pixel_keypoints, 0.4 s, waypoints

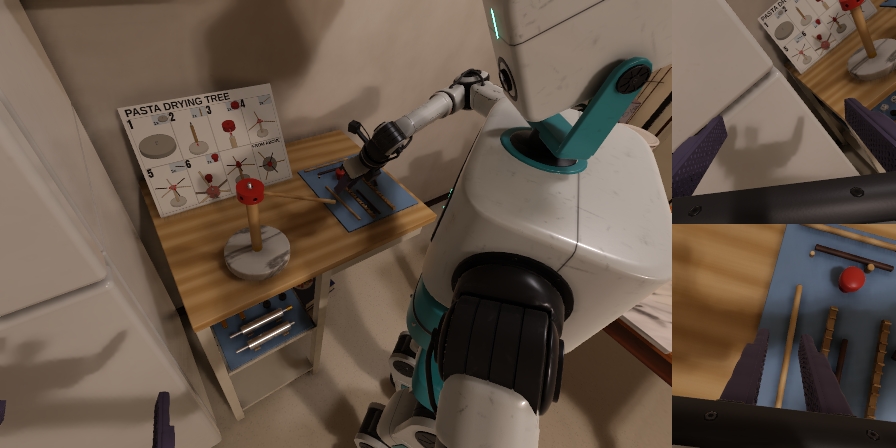R 24 -111 986, -38 33 86, 77 -40 49, 33. L -255 193 338, -40 -42 82, 83 20 51, 128. Base. Camera 716, 9 -69 -72

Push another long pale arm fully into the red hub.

R525432540501462538515454536 L216916501
